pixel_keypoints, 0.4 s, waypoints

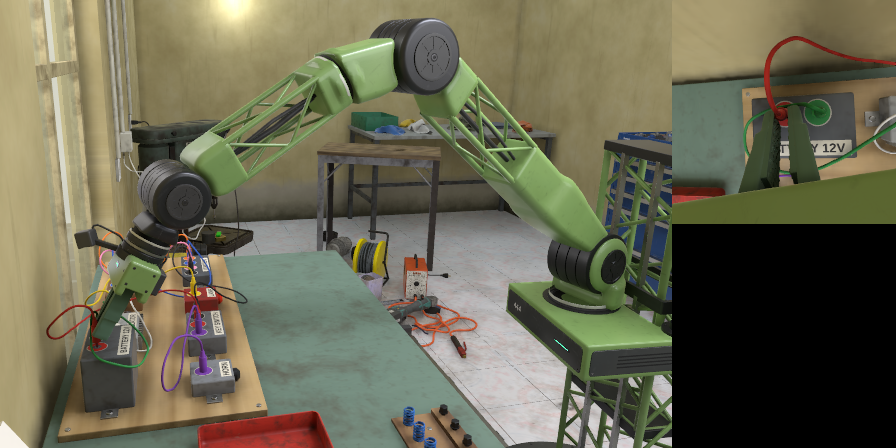R -353 168 901, -48 88 2, -42 -25 87, 10. Base. Camera 1374, 2 -96 -27

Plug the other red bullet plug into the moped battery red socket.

R299582505262691510261682500 B500500500
